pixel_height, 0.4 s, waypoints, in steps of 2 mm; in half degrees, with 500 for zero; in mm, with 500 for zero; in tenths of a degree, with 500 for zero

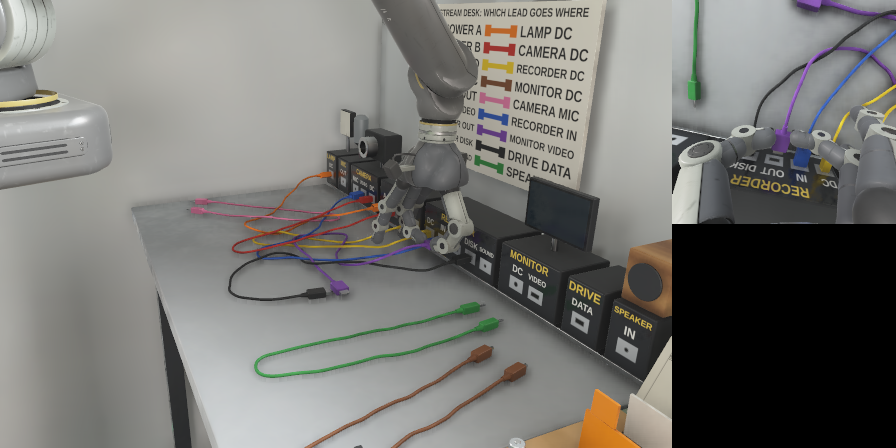R 151 360 894, -4 100 -5, -56 2 83, 16, tips 0 -22 157, 30 95 176, 0 17 159, -30 95 176. Base. Camera 1267, 0 34 94, 100 0 0

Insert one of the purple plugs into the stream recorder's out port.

R431249450500500499485t500510495i500500500m500483491r500501500 B500500500
